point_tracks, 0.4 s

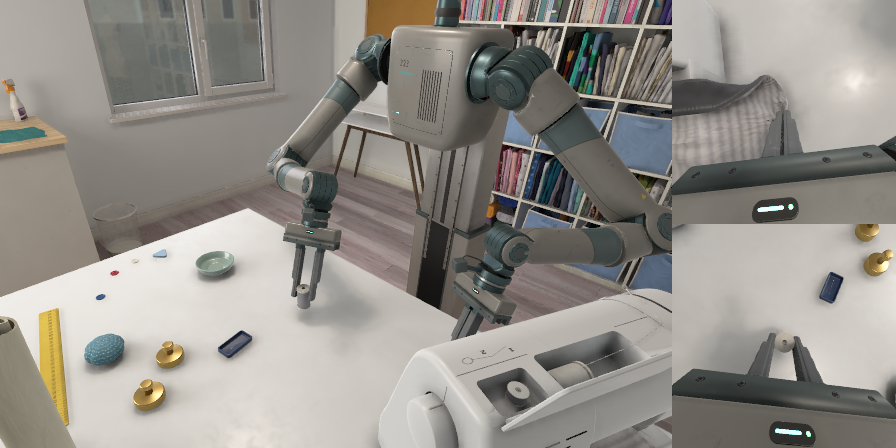R -78 167 943, -16 98 7, -94 -17 28, 32. L 251 276 835, -34 91 26, -35 -37 86, 2. Camera 654, 2 -88 -47
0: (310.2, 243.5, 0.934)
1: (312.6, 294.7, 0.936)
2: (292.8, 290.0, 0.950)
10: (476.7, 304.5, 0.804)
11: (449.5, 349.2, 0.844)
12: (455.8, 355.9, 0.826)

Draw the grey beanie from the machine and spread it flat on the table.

0: (288.1, 218.5, 0.956)
1: (286.2, 268.4, 0.958)
2: (270.8, 263.4, 0.976)
10: (435.3, 272.8, 0.860)
11: (416.3, 317.3, 0.902)
12: (421.8, 322.2, 0.885)
